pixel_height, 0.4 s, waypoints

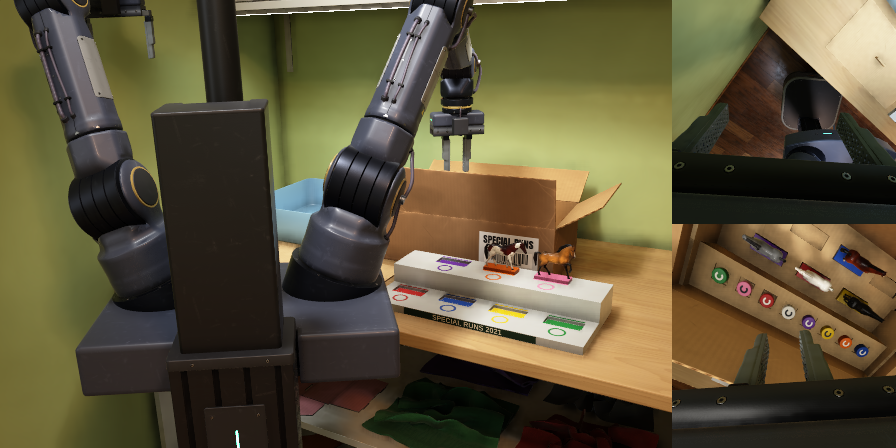R 254 337 1469, 0 100 0, 100 0 5, 31. L -447 62 1437, 0 100 0, 100 0 4, 110. Base. Camera 565, -1 30 95, 100 4 0

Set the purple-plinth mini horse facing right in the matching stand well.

R445176191500429500500 L121053504 B500500500
